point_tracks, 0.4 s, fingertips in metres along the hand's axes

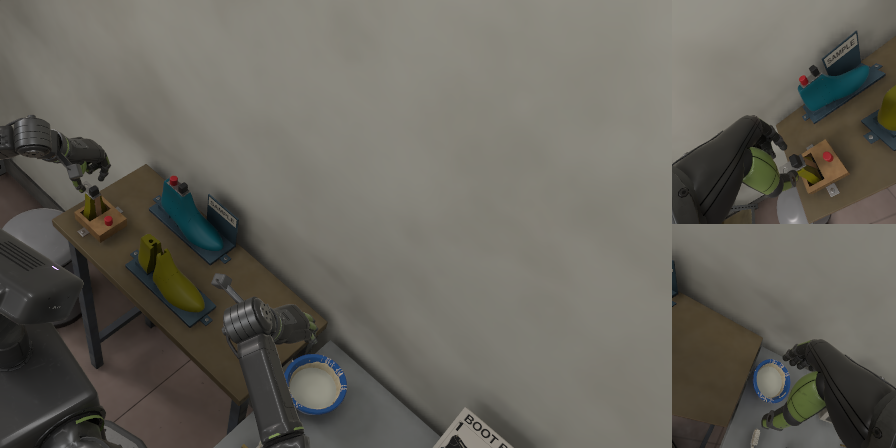R -110 225 1390, -18 61 77, 76 -41 51, 86, tips 15 -4 124, 21 97 126, 3 97 126, -12 98 122, -28 98 106. L -545 -94 1616, -17 61 77, -65 52 -55, 21, tips 15 -22 124, 15 -72 125, 6 -43 74, -10 -41 66, -21 -39 60. Camera 1419, 17 -61 -77
0: (285.8, 307.3, 1.298)
1: (255.1, 354.1, 1.363)
2: (299.2, 326.7, 1.417)
3 thumb: (0.015, -0.004, 0.124)
4 index: (0.021, 0.097, 0.126)
5 middle: (0.003, 0.097, 0.126)
6 ring: (-0.012, 0.098, 0.122)
7 little: (-0.028, 0.098, 0.106)
10: (85.6, 143.3, 1.523)
11: (83.0, 185.3, 1.604)
12: (98.2, 176.5, 1.627)
13 thumb: (0.015, -0.022, 0.124)
14 index: (0.015, -0.072, 0.125)
15 middle: (0.006, -0.043, 0.074)
16 ring: (-0.010, -0.041, 0.066)
17 little: (-0.021, -0.039, 0.060)

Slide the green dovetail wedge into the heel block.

0: (285.8, 307.3, 1.298)
1: (254.9, 354.2, 1.363)
2: (299.2, 326.7, 1.417)
4 index: (0.021, 0.098, 0.126)
5 middle: (0.004, 0.098, 0.125)
10: (86.5, 147.2, 1.533)
11: (83.9, 188.7, 1.614)
12: (99.0, 180.0, 1.637)
15 middle: (0.006, -0.044, 0.074)
17 little: (-0.021, -0.039, 0.059)
